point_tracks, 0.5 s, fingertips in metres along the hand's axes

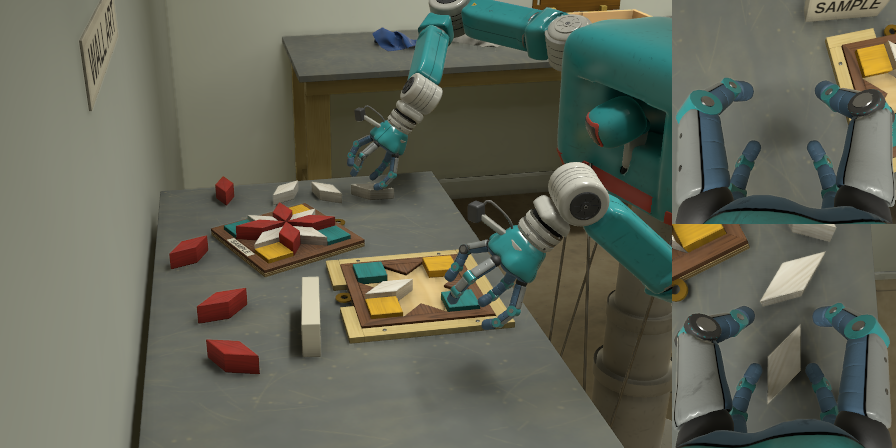R 63 -111 1921, -56 78 29, 51 5 86, 71, tips 0 -43 123, 42 0 123, 0 42 123, -42 0 123. L 193 107 1252, -62 69 37, -50 -71 49, 75, tips 0 45 123, 44 0 123, 0 -44 123, -44 0 123. Base. Camera 759, -2 -91 -42
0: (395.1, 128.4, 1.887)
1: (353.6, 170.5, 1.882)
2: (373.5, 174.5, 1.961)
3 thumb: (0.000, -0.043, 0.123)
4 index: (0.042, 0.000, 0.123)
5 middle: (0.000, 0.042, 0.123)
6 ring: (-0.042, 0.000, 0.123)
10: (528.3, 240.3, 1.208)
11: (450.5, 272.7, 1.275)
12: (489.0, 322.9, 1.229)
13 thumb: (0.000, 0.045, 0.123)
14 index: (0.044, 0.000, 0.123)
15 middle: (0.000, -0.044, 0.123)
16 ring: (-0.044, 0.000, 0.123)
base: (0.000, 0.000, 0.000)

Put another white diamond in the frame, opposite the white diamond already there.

0: (395.7, 135.9, 1.893)
1: (353.6, 177.6, 1.887)
2: (374.5, 181.4, 1.969)
3 thumb: (0.000, -0.045, 0.123)
4 index: (0.045, 0.000, 0.123)
5 middle: (0.000, 0.045, 0.123)
6 ring: (-0.045, 0.000, 0.123)
10: (528.1, 240.4, 1.208)
11: (450.2, 272.6, 1.275)
12: (489.0, 323.2, 1.228)
